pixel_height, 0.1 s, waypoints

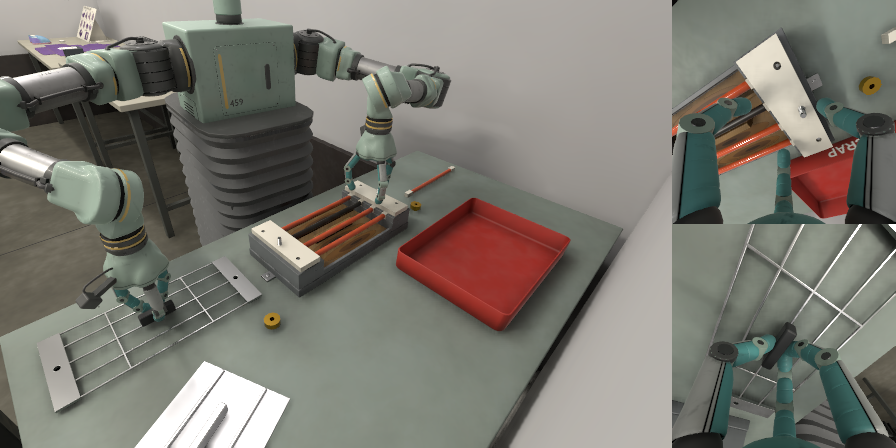R -314 497 423, 0 100 1, -70 -1 72, 6, tips 0 -19 146, 4 5 145, -6 5 144. L 103 427 761, 0 100 0, 72 0 69, 83, tips 0 50 147, 43 -25 147, -43 -25 147. Base. Camera 525, 2 58 82, 100 -3 0

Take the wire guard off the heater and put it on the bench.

R154308025499500500503t500497500i502501500m499501500 L371187098500498499501t500500500i500500500m500500500 B500500500
